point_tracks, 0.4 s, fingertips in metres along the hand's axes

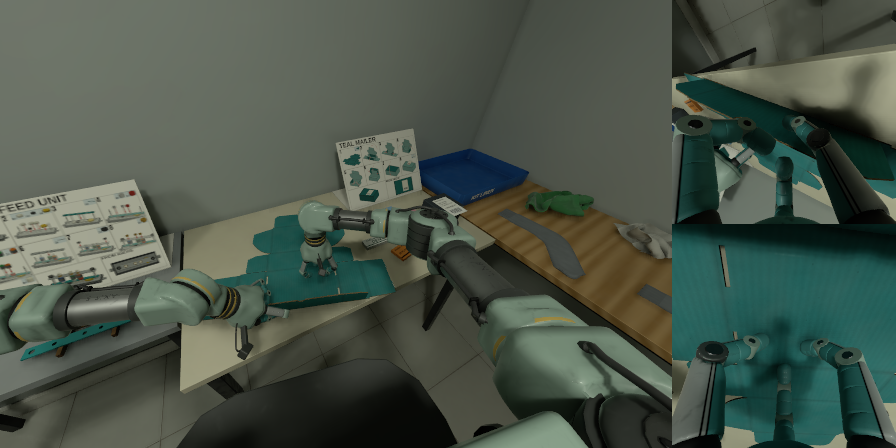R -61 154 737, -2 73 68, -96 -20 19, 39, tips 0 -28 146, 17 20 146, -24 14 147. L -156 221 573, 39 42 82, -61 78 -11, 13, tips 0 7 150, 16 -9 108, -17 -9 108. Base. Camera 1412, 0 -76 -65
0: (314.9, 245.5, 0.655)
1: (325.2, 271.9, 0.732)
2: (308.1, 267.6, 0.743)
3 thumb: (0.000, -0.028, 0.146)
4 index: (0.017, 0.020, 0.146)
5 middle: (-0.024, 0.014, 0.147)
10: (239.4, 304.1, 0.474)
11: (269.8, 315.1, 0.571)
12: (278.2, 304.2, 0.575)
13 thumb: (0.000, 0.007, 0.150)
14 index: (0.016, -0.009, 0.108)
15 middle: (-0.017, -0.009, 0.108)
base: (0.000, 0.000, 0.000)

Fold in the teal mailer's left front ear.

0: (315.1, 248.5, 0.662)
1: (327.2, 274.7, 0.737)
2: (306.9, 269.6, 0.751)
3 thumb: (0.000, -0.035, 0.148)
4 index: (0.021, 0.031, 0.149)
5 middle: (-0.025, 0.014, 0.147)
10: (201.7, 323.7, 0.472)
11: (248.8, 326.3, 0.563)
12: (255.0, 317.8, 0.558)
13 thumb: (0.000, 0.001, 0.146)
